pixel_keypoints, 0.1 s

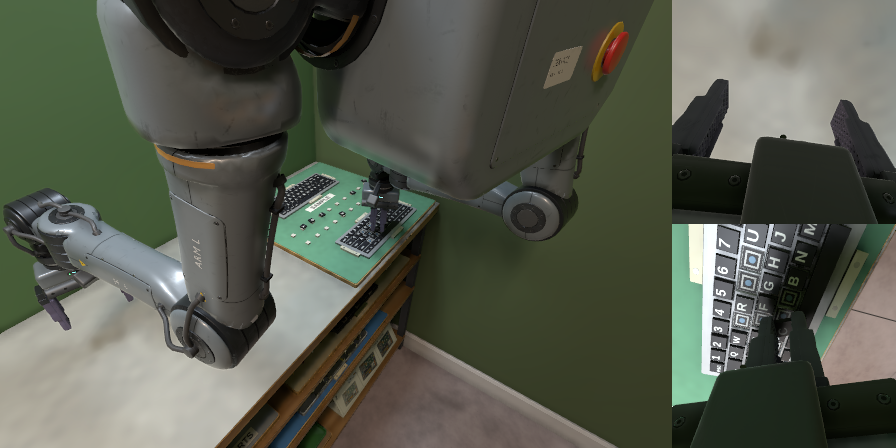R 118 4 949, 0 81 58, 98 10 -14, 15. L -453 157 641, 0 81 58, 76 -38 53, 94. Base. Camera 606, 0 -81 -58

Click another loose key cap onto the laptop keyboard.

R544445500536499504545502496 L233551500 B500500500
